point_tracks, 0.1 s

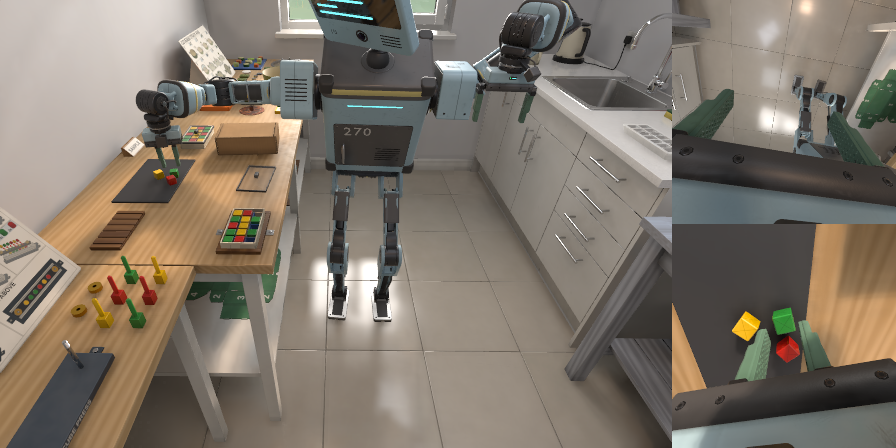R -561 -208 1290, 0 79 61, 97 -15 19, 34. L 430 -283 1005, -1 80 60, -100 -4 5, 110. Base. Camera 675, 1 -80 -60
0: (159.9, 128.4, 1.217)
1: (161.4, 162.8, 1.285)
2: (178.3, 160.9, 1.295)
10: (510.6, 68.7, 0.933)
11: (472.7, 115.2, 1.008)
12: (522.7, 116.8, 1.002)
base: (0.000, 0.000, 0.000)

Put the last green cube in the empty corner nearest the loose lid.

0: (160.3, 129.9, 1.220)
1: (161.8, 164.1, 1.288)
2: (178.7, 162.2, 1.298)
10: (510.6, 68.8, 0.933)
11: (472.7, 115.3, 1.008)
12: (522.7, 116.8, 1.002)
